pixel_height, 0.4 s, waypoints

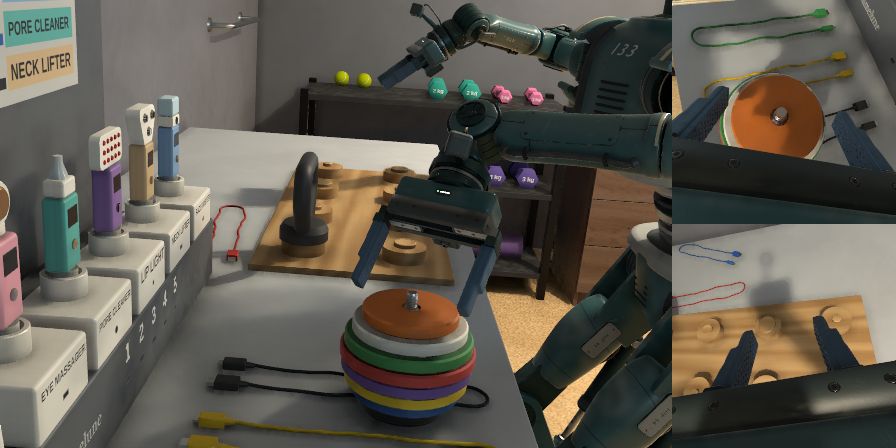R 117 188 1600, -79 61 -6, -7 0 100, 60. L 97 298 734, -37 69 -62, -86 0 51, 110. Base. Camera 434, 2 30 95, 100 -6 0

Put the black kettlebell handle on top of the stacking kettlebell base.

R385080246 L382217182519490494489 B500500500
